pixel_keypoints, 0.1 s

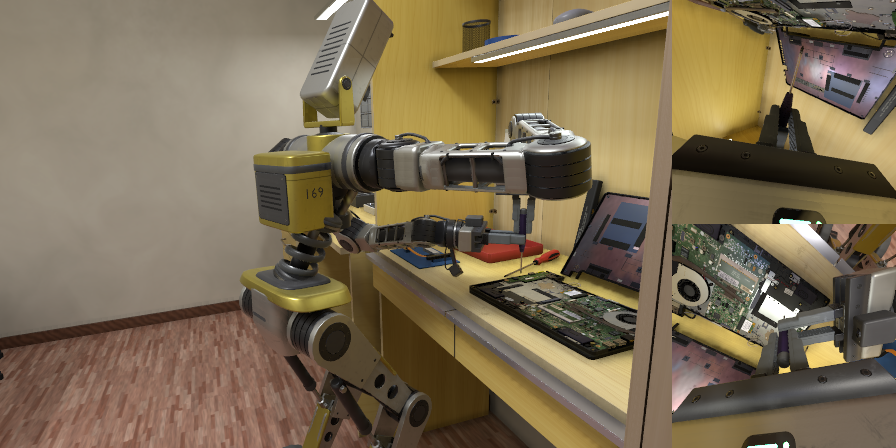R 404 7 942, 5 97 22, -90 -5 43, 13. L 400 31 951, 90 5 -44, 44 -22 87, 15. Base. Camera 399, -5 -97 -22

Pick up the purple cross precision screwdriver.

R687421500690504503679503497 L625515500682515510679525491
